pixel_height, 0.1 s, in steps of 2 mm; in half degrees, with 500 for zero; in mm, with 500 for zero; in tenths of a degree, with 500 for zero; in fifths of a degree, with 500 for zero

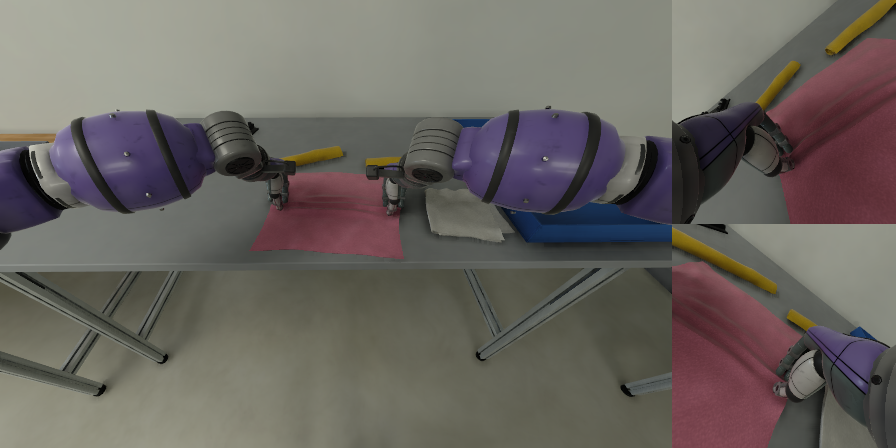R 121 363 412, 0 100 1, 1 -1 100, 9, tips 15 32 124, 21 57 125, 4 55 125, -13 51 122. L -127 363 429, 0 100 1, -8 1 -100, 9, tips 15 -32 125, 21 -55 126, 4 -58 125, -13 -54 122. Base. Head 0 46. Camera 1239, 0 72 70, 100 0 0

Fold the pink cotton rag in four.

R388205437500500500491t500505500i500495500m500495500r500497500 L280200437500500500491t500493500i500507499m500505500r500505500 B500500500 E500499
